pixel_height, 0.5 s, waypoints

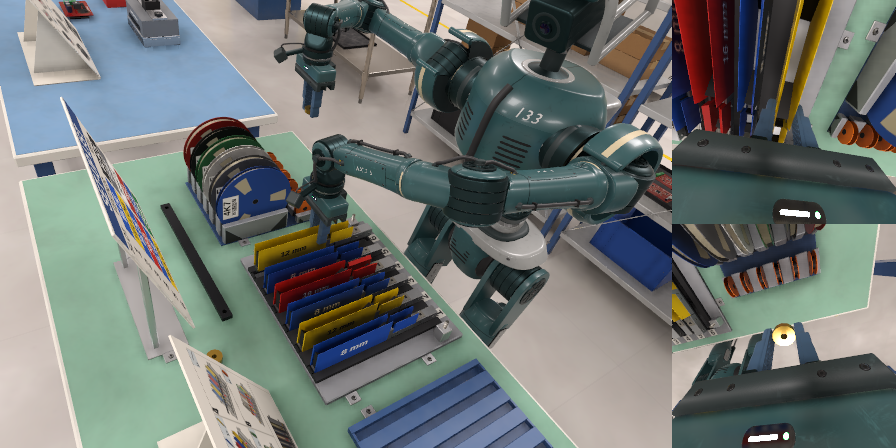R 21 567 1053, 0 100 0, -50 0 87, 29. L 64 707 765, -1 100 -1, -52 0 85, 23. Base. Camera 783, 10 66 75, 99 -14 0

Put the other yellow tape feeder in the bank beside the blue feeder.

R310107216500500500471 L316239056500500499477
